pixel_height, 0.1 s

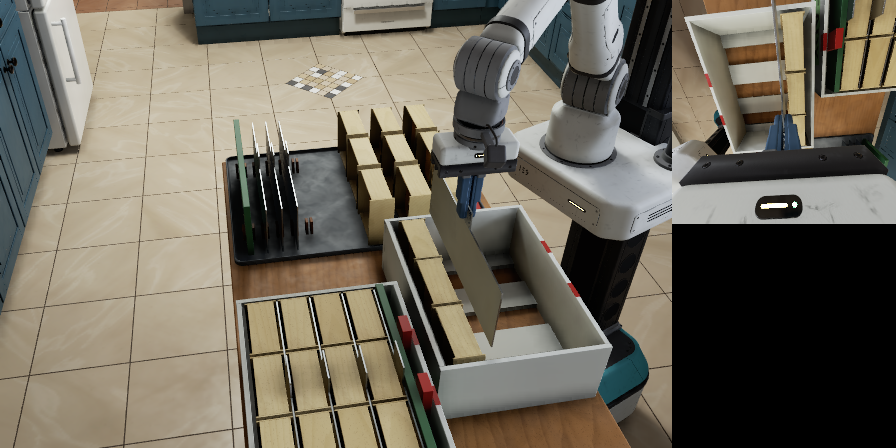R 192 618 830, 0 100 0, -99 -1 -16, 2. Base. Camera 876, 0 62 79, 100 0 0

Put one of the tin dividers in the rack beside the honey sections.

R463216240500500500498 B500500500
